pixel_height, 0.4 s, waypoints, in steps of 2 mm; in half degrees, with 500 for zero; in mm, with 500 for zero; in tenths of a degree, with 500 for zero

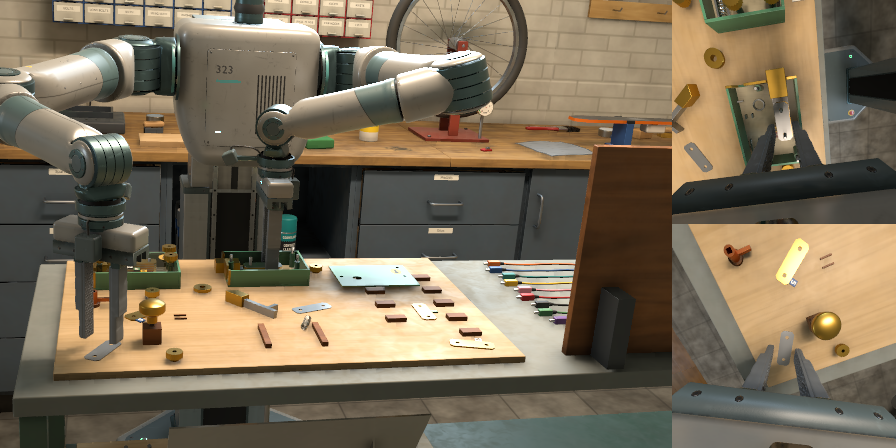R -307 557 1243, 0 100 0, 96 0 -28, 38. L -85 564 1638, 0 100 0, -24 0 97, 31. Base. Camera 1481, 2 28 96, 100 -7 0

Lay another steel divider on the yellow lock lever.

R100330462500500500500 L275243475500495500499 B500500500
